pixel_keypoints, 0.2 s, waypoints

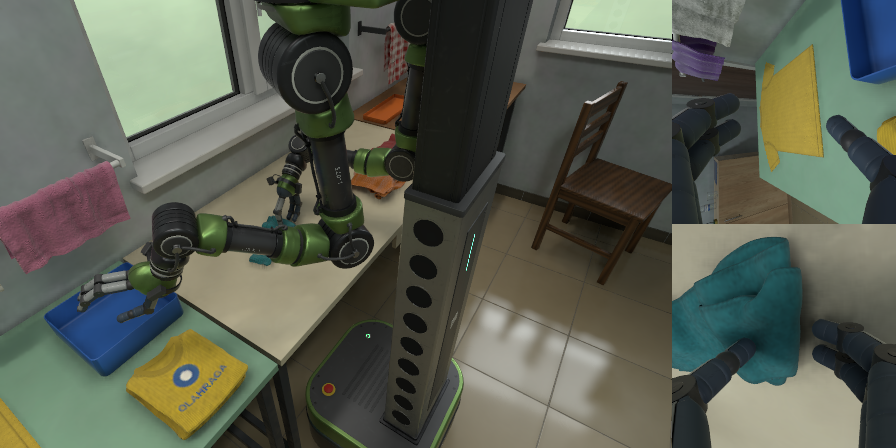R -162 -15 1319, -10 91 41, 46 -32 83, 46, tips 0 -32 146, 12 31 147, -12 31 147. L -438 162 768, -85 51 10, 39 50 77, 70, tips 0 44 146, 12 -44 147, -12 -43 147. Base. Camera 979, -3 -78 -62

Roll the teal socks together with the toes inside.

R452443502445498505454490499t500501500i500500500m500500500 L321578499290638502249612496t500500500i500500500m500500500 B500500500
